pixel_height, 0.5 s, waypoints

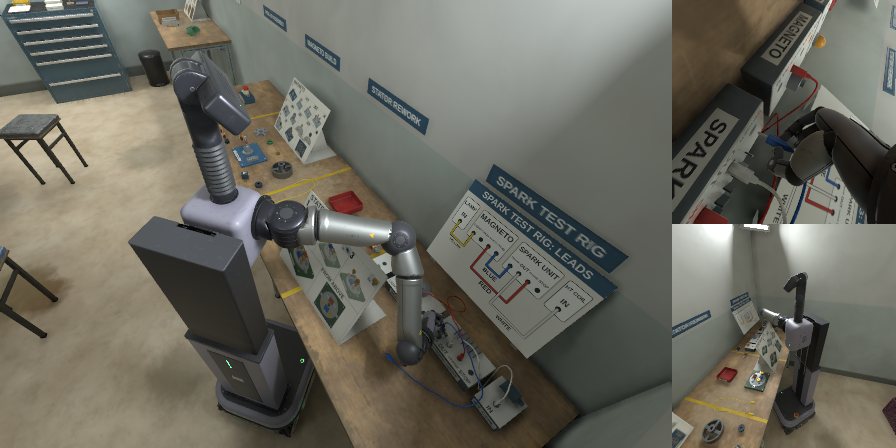R 358 903 431, 89 45 8, -6 -5 100, 3, tips 15 27 90, 15 47 92, 6 38 52, -8 37 47. Base. Camera 986, 2 73 68, 100 -3 0

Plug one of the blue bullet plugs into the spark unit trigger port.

R443326075500500501497t501506498i501494497m500500500r500500500 B500500500
